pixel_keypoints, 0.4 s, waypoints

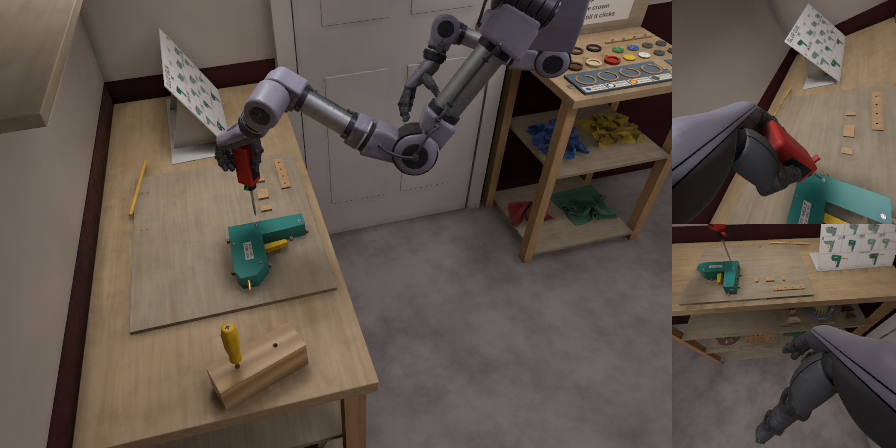R 249 -315 1498, 29 94 18, -89 20 40, 96, tips 15 -12 123, 26 105 124, 5 106 125, -16 106 122, -40 102 103. L -210 -141 1249, 4 71 70, 85 34 -40, 35, tips 18 -22 124, 23 -73 125, 5 -72 125, -12 -66 122, -32 -66 109. Base. Camera 1846, -4 -73 -68

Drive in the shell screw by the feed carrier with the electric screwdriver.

R576268500 L401352507416421509403413504t507444466i497537484m500520491r500500500l500500500 B500500500
